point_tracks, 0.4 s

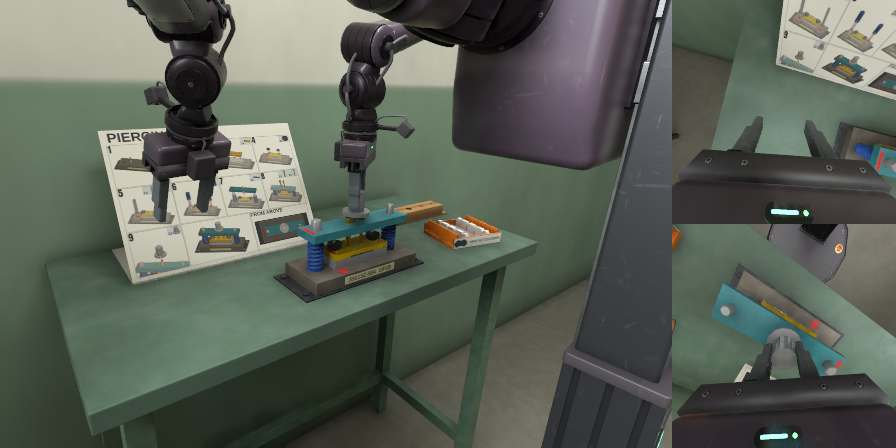R 40 -47 845, -3 94 34, -26 32 -91, 31. L -238 -25 661, -29 79 54, 67 -23 70, 60. Base. Camera 391, 4 -94 -34
0: (358.7, 137.9, 0.805)
1: (358.2, 195.8, 0.868)
2: (352.6, 202.7, 0.821)
10: (189.2, 136.5, 0.597)
11: (204.1, 201.6, 0.689)
12: (156.1, 212.1, 0.633)
base: (0.000, 0.000, 0.000)

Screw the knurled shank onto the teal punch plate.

0: (359.0, 138.2, 0.805)
1: (359.3, 195.1, 0.876)
2: (352.0, 204.0, 0.815)
